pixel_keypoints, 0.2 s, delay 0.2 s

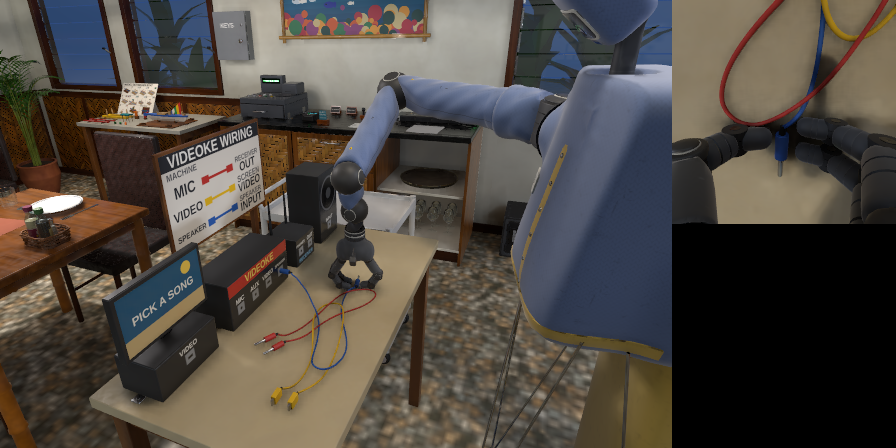R 61 192 1369, 4 88 48, -98 -6 18, 25, tips 0 -24 158, 15 22 159, -15 24 160. Base. Camera 747, -3 -91 -42

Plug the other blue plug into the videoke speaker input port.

R518544501525594501514592500t500504500i500496501m500495500 B500500500
